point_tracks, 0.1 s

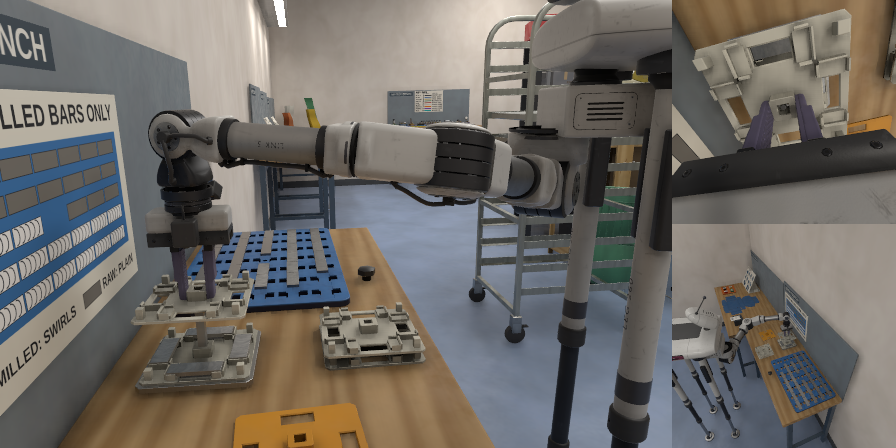R -203 96 709, 3 97 25, 100 -5 7, 27. Base. Camera 377, -3 -97 -24
0: (188.0, 208.5, 0.679)
1: (180.0, 289.3, 0.707)
2: (212.8, 287.6, 0.710)
base: (0.000, 0.000, 0.000)

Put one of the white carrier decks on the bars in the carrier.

0: (188.8, 216.9, 0.682)
1: (184.0, 297.0, 0.710)
2: (210.3, 295.6, 0.712)
